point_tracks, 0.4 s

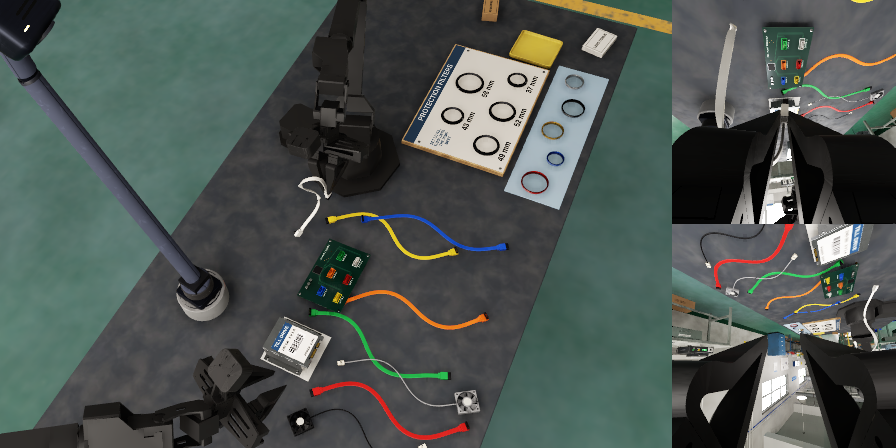R -96 247 1034, 68 -17 72, -64 -62 46, 29. L -17 -67 1248, -5 88 47, 86 28 -42, 5. Camera 1234, -7 -53 -85
0: (212.1, 408.8, 0.948)
1: (283.4, 391.7, 1.022)
2: (264.6, 368.9, 1.045)
10: (329.0, 127.8, 1.192)
11: (331.6, 189.5, 1.243)
12: (320.1, 186.1, 1.254)

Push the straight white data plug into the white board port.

10: (352.2, 165.4, 1.233)
11: (349.1, 221.7, 1.291)
12: (340.1, 218.3, 1.298)
